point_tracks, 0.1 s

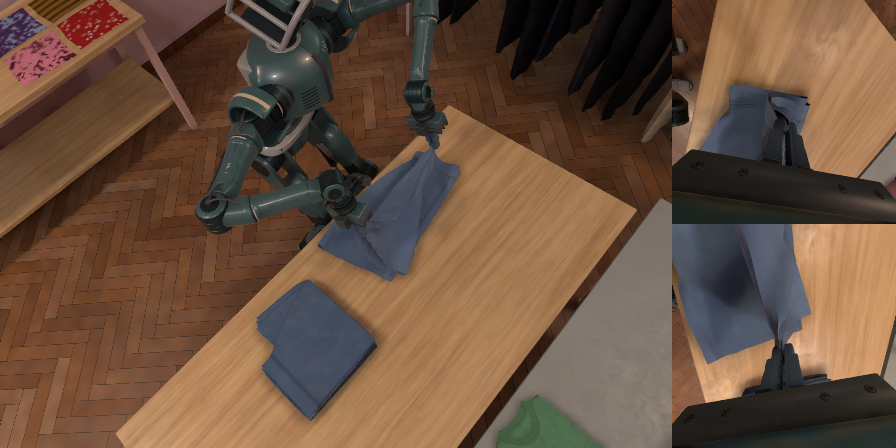R 73 21 1310, 39 56 73, 77 23 -59, 4. L 314 -255 1500, 38 59 71, 76 23 -61, 6. Base. Camera 2135, -12 -48 -87
0: (344.9, 205.2, 1.223)
1: (357.7, 229.5, 1.318)
2: (364.7, 231.6, 1.303)
10: (424.0, 114.5, 1.415)
11: (437.1, 143.5, 1.492)
12: (429.9, 142.5, 1.508)
base: (0.000, 0.000, 0.000)

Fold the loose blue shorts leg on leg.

0: (337.1, 205.1, 1.247)
1: (352.5, 229.0, 1.338)
2: (358.0, 230.6, 1.326)
10: (420.1, 114.9, 1.428)
11: (434.7, 143.7, 1.501)
12: (427.3, 142.8, 1.519)
